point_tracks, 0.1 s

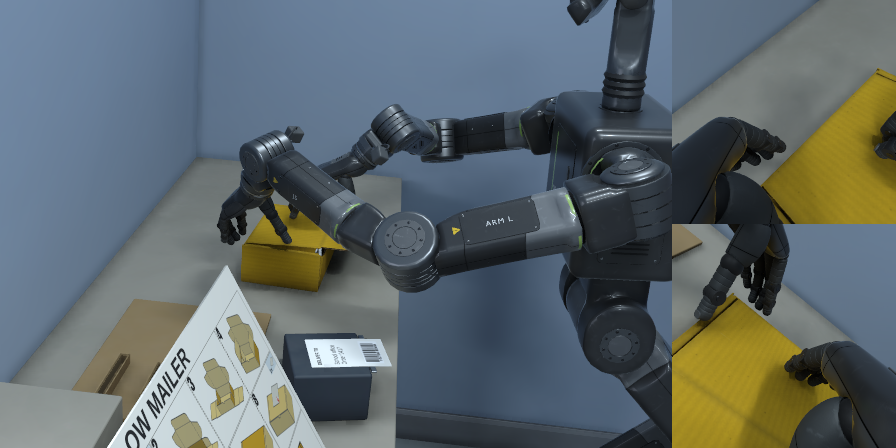R -24 -12 1600, -15 92 37, -98 -18 4, 96, tips 16 -8 123, 21 106 124, 4 106 126, -12 107 122, -28 104 102. L -137 19 1527, 28 77 58, 83 10 -54, 95, tips 15 9 124, 21 -100 126, 4 -102 125, -13 -103 122, -27 -99 105. Base. Camera 1502, 8 -93 -37
0: (332.2, 158.1, 1.556)
1: (352.3, 222.1, 1.598)
2: (293.4, 211.4, 1.603)
3: (0.016, -0.008, 0.123)
4: (0.021, 0.106, 0.124)
5: (0.004, 0.106, 0.126)
6: (-0.012, 0.107, 0.122)
7: (-0.028, 0.104, 0.102)
10: (238.2, 181.3, 1.458)
11: (285.7, 236.5, 1.496)
12: (236.9, 229.8, 1.558)
13: (0.015, 0.009, 0.124)
14: (0.021, -0.100, 0.126)
15: (0.004, -0.102, 0.125)
16: (-0.013, -0.103, 0.122)
17: (-0.027, -0.099, 0.105)
base: (0.000, 0.000, 0.000)

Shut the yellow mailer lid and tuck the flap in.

0: (335.8, 165.2, 1.559)
1: (352.2, 229.6, 1.603)
2: (294.1, 215.7, 1.606)
3: (0.015, -0.007, 0.123)
4: (0.022, 0.106, 0.124)
6: (-0.012, 0.106, 0.122)
7: (-0.028, 0.105, 0.102)
10: (240.9, 191.3, 1.468)
11: (288.0, 246.0, 1.505)
12: (239.7, 238.9, 1.568)
13: (0.015, 0.008, 0.124)
14: (0.021, -0.102, 0.126)
16: (-0.013, -0.102, 0.122)
17: (-0.028, -0.102, 0.104)
